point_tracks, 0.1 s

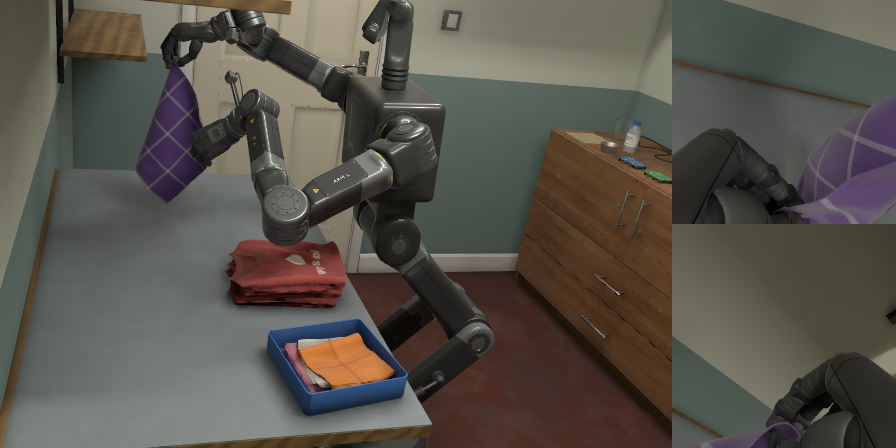R -397 -389 1734, -51 71 49, -86 -40 -31, 0, tips 16 45 121, 22 57 125, 4 55 124, -13 53 122, -27 54 109. L -326 -183 1733, -30 27 92, 85 -36 38, 0, tips 15 -40 125, 22 -51 126, 4 -49 126, -13 -47 122, -28 -49 110. Base. Camera 784, 13 -91 -40
0: (192.9, 22.4, 1.675)
1: (176.7, 65.9, 1.737)
2: (169.1, 62.1, 1.731)
3: (0.016, 0.045, 0.121)
4: (0.022, 0.057, 0.125)
5: (0.004, 0.055, 0.124)
6: (-0.013, 0.053, 0.122)
7: (-0.027, 0.054, 0.109)
10: (208.3, 129.1, 1.623)
11: (205.3, 146.7, 1.736)
12: (197.8, 149.4, 1.729)
13: (0.015, -0.040, 0.125)
14: (0.022, -0.051, 0.126)
15: (0.004, -0.049, 0.126)
16: (-0.013, -0.047, 0.122)
17: (-0.028, -0.049, 0.110)
base: (0.000, 0.000, 0.000)

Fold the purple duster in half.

0: (192.1, 21.9, 1.686)
1: (176.0, 66.0, 1.744)
2: (168.3, 62.4, 1.737)
3: (0.017, 0.055, 0.117)
4: (0.020, 0.047, 0.122)
5: (0.004, 0.053, 0.123)
10: (202.2, 123.8, 1.610)
11: (203.5, 144.8, 1.724)
12: (195.6, 146.9, 1.718)
13: (0.018, -0.064, 0.115)
14: (0.020, -0.038, 0.120)
15: (0.005, -0.041, 0.123)
17: (-0.027, -0.049, 0.110)
